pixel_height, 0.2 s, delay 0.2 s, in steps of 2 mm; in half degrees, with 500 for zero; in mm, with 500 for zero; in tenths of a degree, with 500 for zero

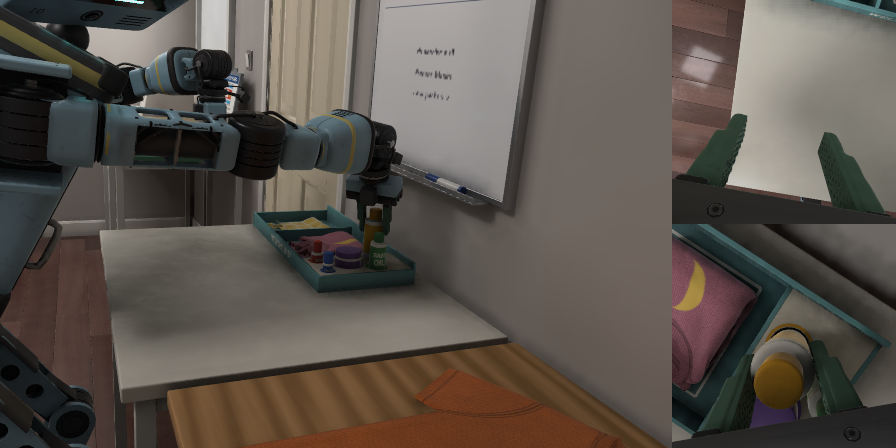R 109 359 1303, 10 96 28, 92 1 -38, 43. L -290 253 1522, 1 100 0, 37 0 -93, 60. Base. Camera 1248, 2 26 96, 100 -7 0

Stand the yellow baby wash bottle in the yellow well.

R373229442500500500496 L211150498 B500500500
